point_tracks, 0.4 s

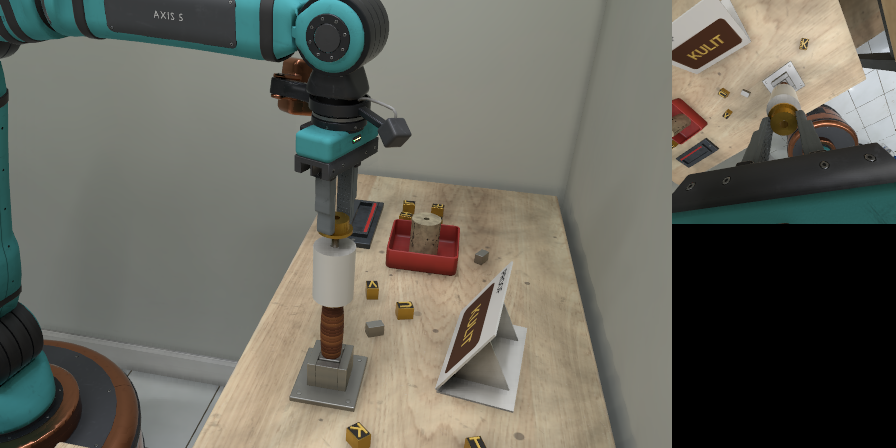R 0 -9 787, -3 89 46, -54 37 -76, 33. Camera 614, 3 -89 -46
0: (338.2, 122.4, 0.732)
1: (346.0, 208.4, 0.807)
2: (322.7, 224.1, 0.767)

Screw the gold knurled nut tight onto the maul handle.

0: (338.4, 129.8, 0.736)
1: (339.1, 219.5, 0.799)
2: (330.3, 225.6, 0.783)
